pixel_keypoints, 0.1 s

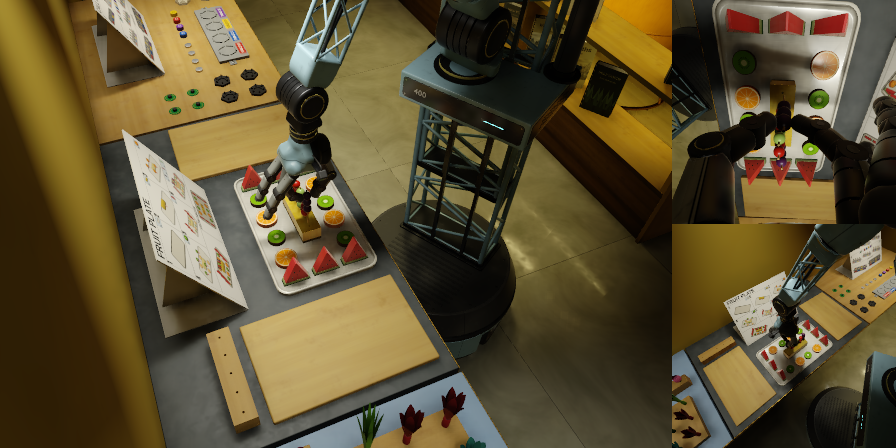R -69 -74 1343, 0 65 76, -92 29 -25, 15, tips 0 -21 176, 30 105 171, 0 18 178, -30 105 171. Base. Camera 1129, 0 -66 -75

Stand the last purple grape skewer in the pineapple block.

R469396502475451500467454503t500504499i500500500m500494498r500500500 B500500500
